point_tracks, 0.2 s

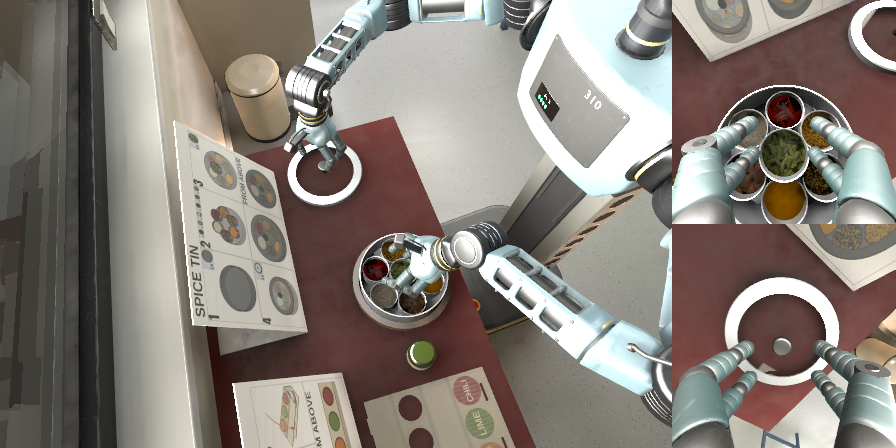R -38 -168 993, 7 43 90, -79 -53 31, 60, tips 19 -38 131, 19 38 131, -19 38 131, -19 -38 131. L 127 89 856, -46 25 85, 25 -88 40, 53, tips 19 35 131, 19 -35 131, -19 -35 131, -19 35 131. Base. Camera 910, -7 -43 -90
0: (313.5, 119.6, 0.884)
1: (332.4, 160.7, 0.980)
2: (306.3, 144.4, 1.005)
3: (0.019, -0.038, 0.131)
4: (0.019, 0.038, 0.131)
5: (-0.019, 0.038, 0.131)
6: (-0.019, -0.038, 0.131)
10: (436.1, 255.5, 0.754)
11: (400.3, 250.4, 0.871)
12: (393.5, 283.4, 0.841)
13: (0.019, 0.035, 0.131)
14: (0.019, -0.035, 0.131)
15: (-0.019, -0.035, 0.131)
16: (-0.019, 0.035, 0.131)
base: (0.000, 0.000, 0.000)

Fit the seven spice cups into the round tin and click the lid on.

0: (313.5, 119.6, 0.885)
1: (332.5, 160.7, 0.980)
2: (306.2, 144.3, 1.005)
3: (0.019, -0.039, 0.131)
10: (435.4, 257.4, 0.761)
11: (400.0, 251.9, 0.877)
12: (393.2, 284.9, 0.848)
15: (-0.019, -0.029, 0.130)
16: (-0.019, 0.029, 0.130)
